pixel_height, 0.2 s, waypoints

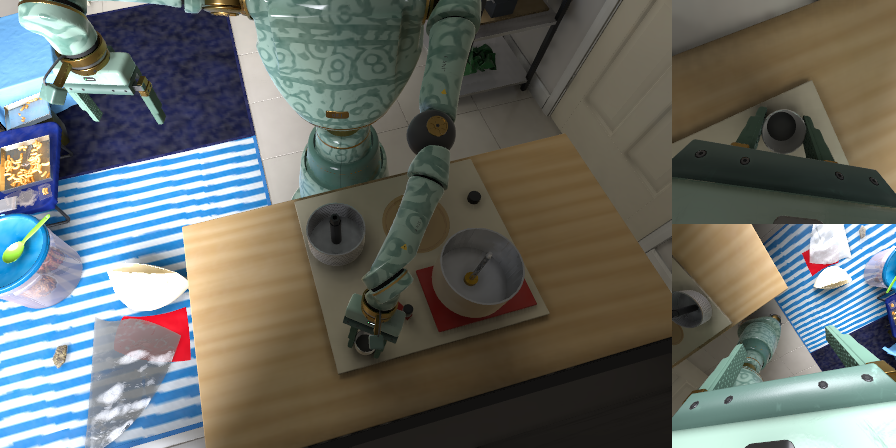R -395 565 517, 0 100 0, -100 0 8, 110. L 33 901 168, -18 90 -40, -93 -2 38, 48. Base. Camera 940, -3 89 45, 100 3 0

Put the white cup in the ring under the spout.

R126113374 L364342064500501500494 B500500500
